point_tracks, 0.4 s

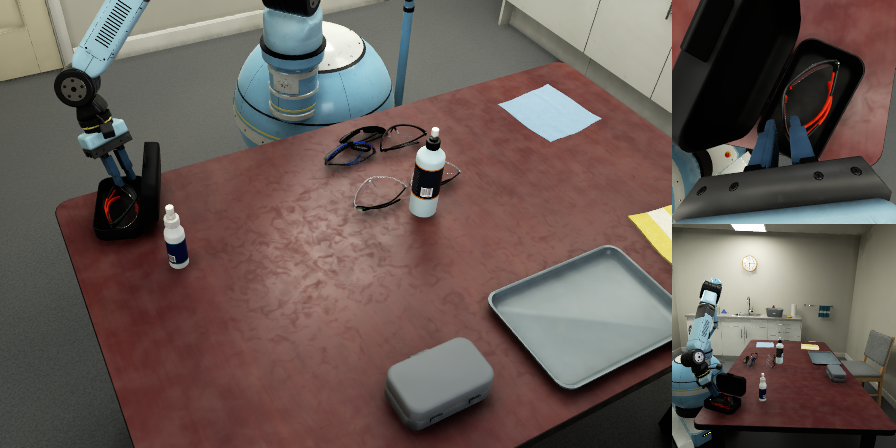R -472 -104 1531, 29 84 46, -70 51 -50, 20. Camera 1819, 3 -72 -70
0: (99.2, 127.8, 1.476)
1: (130.9, 172.1, 1.541)
2: (115.6, 180.7, 1.521)

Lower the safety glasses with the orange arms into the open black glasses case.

0: (85.8, 93.5, 1.430)
1: (119.0, 140.7, 1.495)
2: (103.2, 149.1, 1.476)
